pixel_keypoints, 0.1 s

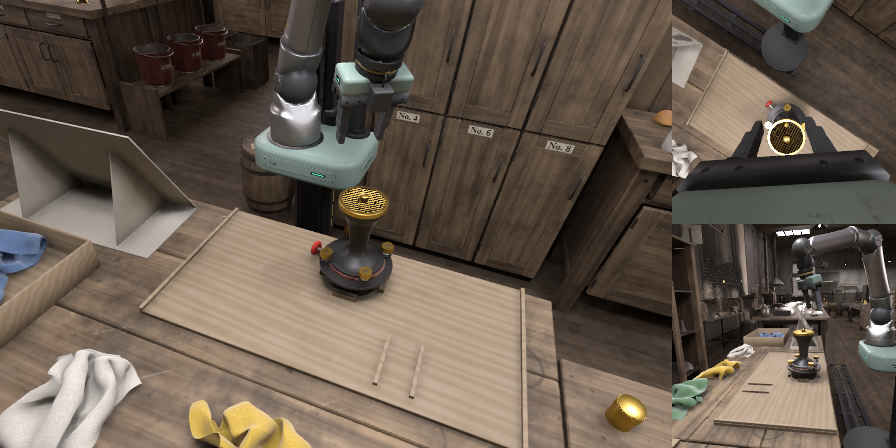R 42 -155 680, -14 60 79, 95 -14 28, 60. Camera 610, 6 -78 -62

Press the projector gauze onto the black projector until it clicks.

done
